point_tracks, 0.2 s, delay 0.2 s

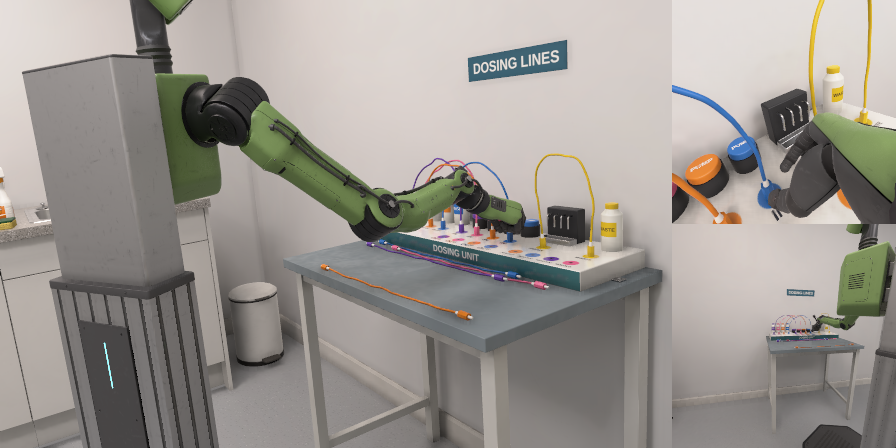R 445 11 1450, 32 58 75, 93 -3 -38, 14, tips 15 27 125, 15 67 125, 6 45 72, -10 40 66. Base. Camera 1220, -9 -98 -19
0: (503.4, 198.8, 1.360)
1: (501.1, 227.6, 1.456)
2: (514.9, 227.2, 1.443)
3: (0.015, 0.027, 0.125)
4: (0.015, 0.067, 0.125)
5: (0.006, 0.045, 0.072)
6: (-0.010, 0.040, 0.066)
base: (0.000, 0.000, 0.000)

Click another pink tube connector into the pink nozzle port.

0: (495.7, 194.2, 1.322)
1: (497.3, 227.3, 1.410)
2: (510.4, 225.3, 1.399)
3: (0.014, 0.028, 0.125)
4: (0.015, 0.066, 0.125)
5: (0.006, 0.044, 0.074)
